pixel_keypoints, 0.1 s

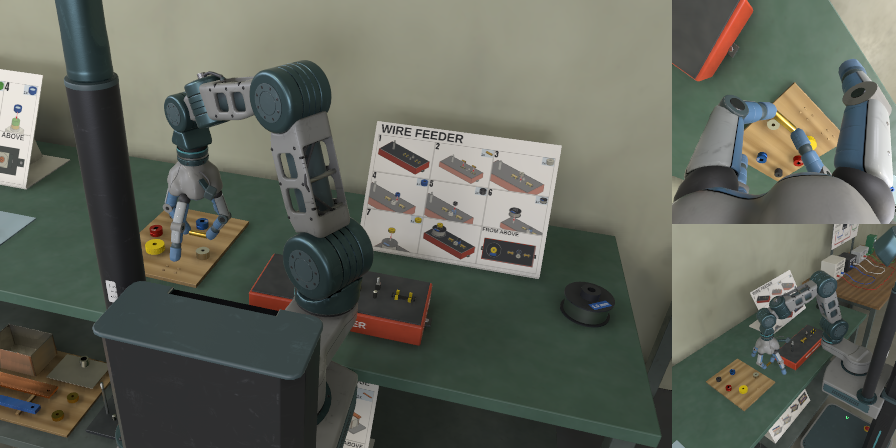R -284 11 1293, -5 85 52, -96 -19 21, 35, tips 0 -27 157, 97 0 156, 0 27 157, -99 0 155. Base. Camera 816, 5 -85 -52

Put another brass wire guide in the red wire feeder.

R384425485396506487378501485t500508497i501500501m500488495r501500500 B500500500
